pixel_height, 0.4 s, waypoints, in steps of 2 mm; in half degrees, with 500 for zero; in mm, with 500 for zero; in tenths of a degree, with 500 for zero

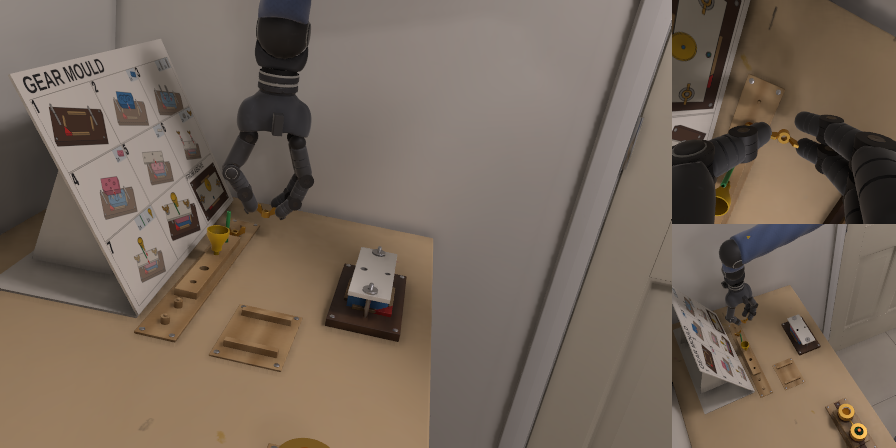R -55 361 936, 2 100 1, 98 -2 19, 24, tips 0 -24 176, 15 20 177, -15 24 179. Base. Camera 1243, 6 38 92, 99 -16 0

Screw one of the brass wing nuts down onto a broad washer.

R348208459498479500486t500505499i500500500m500494498 B500500500
